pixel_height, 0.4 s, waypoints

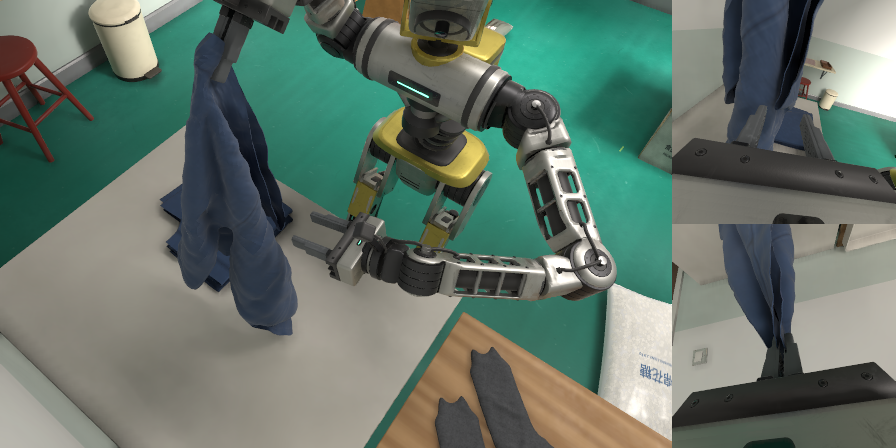R -141 405 508, -41 71 -57, 81 0 -59, 3. L -33 710 475, -84 22 50, 52 0 86, 48. Base. Camera 1052, 2 82 57, 100 -2 0

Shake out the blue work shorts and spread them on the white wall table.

R215069647500500500497 L303228340 B500500500
